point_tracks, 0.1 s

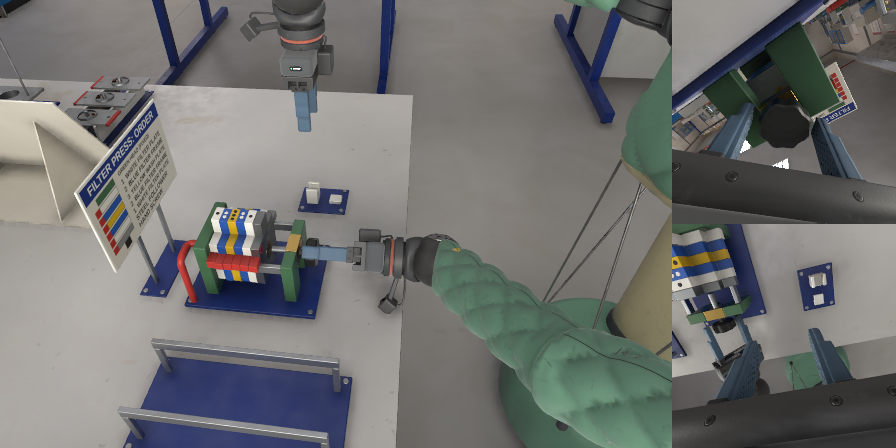R -47 -182 803, 3 73 68, 13 -68 72, 51. L -39 48 826, -99 -6 12, -12 -4 -99, 61. Camera 674, -3 -73 -68
0: (301.3, 42.2, 0.721)
1: (303.0, 124.8, 0.777)
2: (310.5, 102.8, 0.828)
10: (382.8, 255.9, 0.811)
11: (308.1, 251.5, 0.785)
12: (316.1, 250.8, 0.866)

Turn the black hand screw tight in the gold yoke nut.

0: (300.7, 42.5, 0.721)
1: (302.5, 125.1, 0.777)
2: (310.0, 103.1, 0.829)
10: (382.6, 257.6, 0.811)
11: (307.6, 265.2, 0.791)
12: (316.5, 239.4, 0.861)
